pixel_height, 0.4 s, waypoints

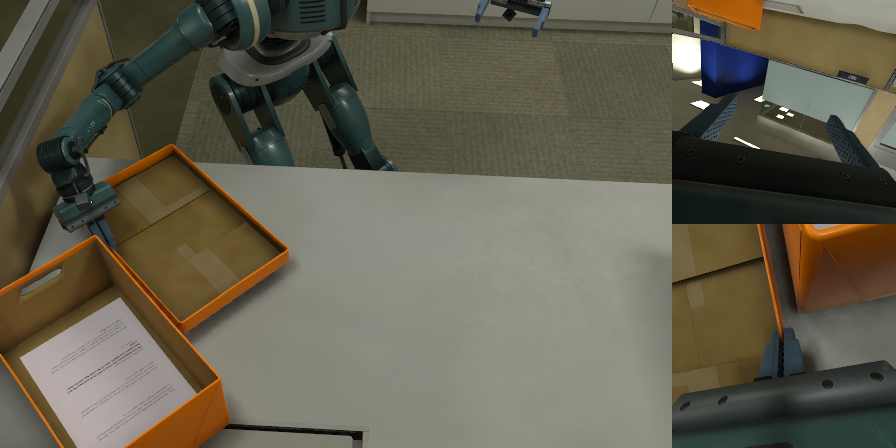R -439 1129 878, 33 87 -37, -73 -1 -68, 3. L 361 870 1271, -41 7 -91, 91 1 -41, 110. Camera 1193, 1 77 64, 100 -1 0

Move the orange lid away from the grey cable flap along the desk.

R178230091500503498497 L506021323
